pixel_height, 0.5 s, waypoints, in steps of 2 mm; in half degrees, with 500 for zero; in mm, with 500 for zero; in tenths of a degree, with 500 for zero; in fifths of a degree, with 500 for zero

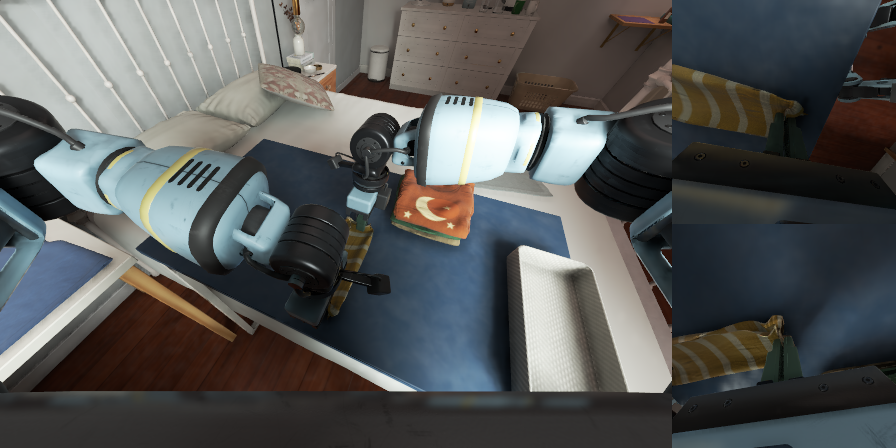R 61 414 329, -3 100 -6, 42 7 90, 3. L -24 413 145, 1 100 6, -40 6 -91, 4. Base. Head 0 52. Camera 1231, 0 78 62, 100 0 0

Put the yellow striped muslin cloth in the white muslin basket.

R362215423501500500502 L321294424500500499502 B500500500
